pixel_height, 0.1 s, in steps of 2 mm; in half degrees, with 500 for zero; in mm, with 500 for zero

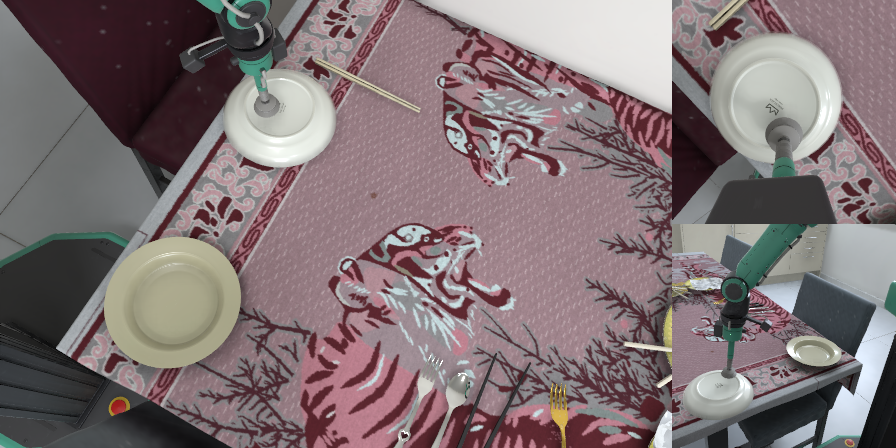R -60 845 542, 8 100 4, 47 0 -88, 40. Camera 1665, 7 93 36, 100 -7 0

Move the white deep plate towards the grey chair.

R264107405500499501500
